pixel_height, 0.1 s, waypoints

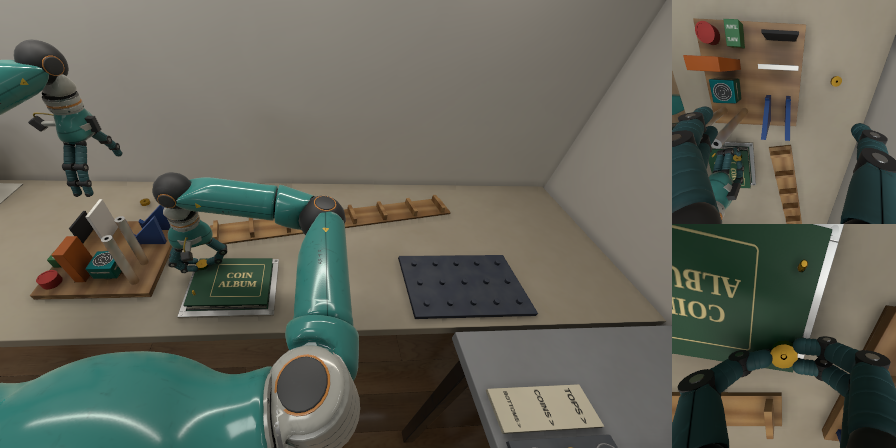R -298 616 481, 1 100 0, -96 0 -29, 20, tips 0 -20 129, 12 17 131, -12 16 130. L -529 432 608, 0 100 0, -6 0 100, 126, tips 0 83 140, 12 -82 142, -12 -82 142. Base. Camera 651, 4 68 73, 100 -6 0

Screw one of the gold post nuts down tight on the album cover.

R202265036500506500508t500496500i500505500m500505500 L101170218500500500499t500500500i500500500m500500500 B500500500
